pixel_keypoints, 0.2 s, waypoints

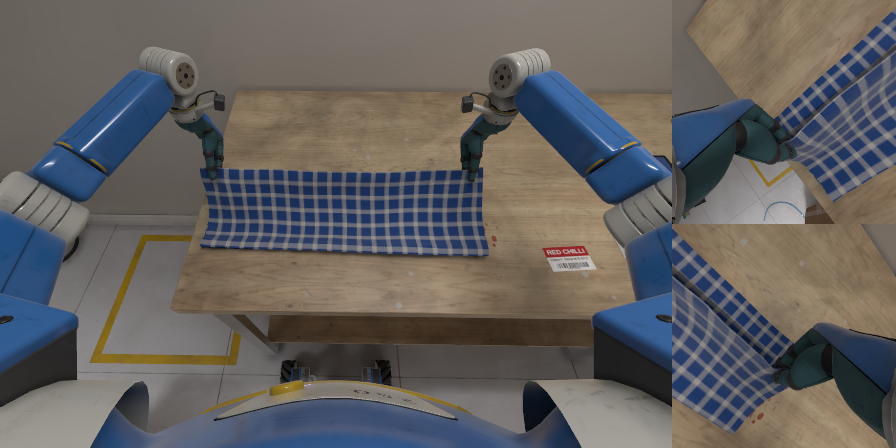R 308 -113 683, 0 95 31, 0 -31 95, 0, tips 14 39 125, 22 48 125, 4 50 126. L -282 -118 687, 0 95 31, 0 31 -95, 0, tips 14 -40 125, 21 -52 126, 4 -49 125. Base. Head 0 58. Camera 1498, 0 -53 -85

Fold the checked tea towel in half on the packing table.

R631353559625431558623429556t502515495i498491497m500495497 L379350557384428557386426555t502484495i499513495m501504498 B500500500 E500500
